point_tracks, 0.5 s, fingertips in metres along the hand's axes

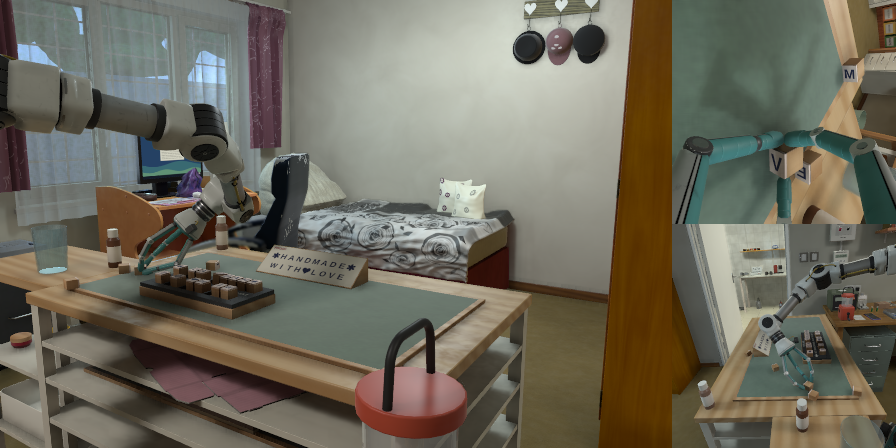R -509 120 1483, -70 71 -8, -71 -68 20, 25, tips 0 -7 199, 5 3 199, -38 22 199. Base. Camera 398, 0 -99 -17
0: (176.0, 236.1, 1.493)
1: (148.7, 274.2, 1.478)
2: (137.8, 262.3, 1.488)
3 thumb: (0.000, -0.007, 0.199)
4 index: (0.005, 0.003, 0.199)
5 middle: (-0.038, 0.022, 0.199)
base: (0.000, 0.000, 0.000)

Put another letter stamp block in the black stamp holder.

0: (175.9, 236.0, 1.493)
1: (148.2, 273.6, 1.479)
2: (138.3, 262.9, 1.487)
3 thumb: (0.000, -0.007, 0.200)
5 middle: (-0.033, 0.019, 0.202)
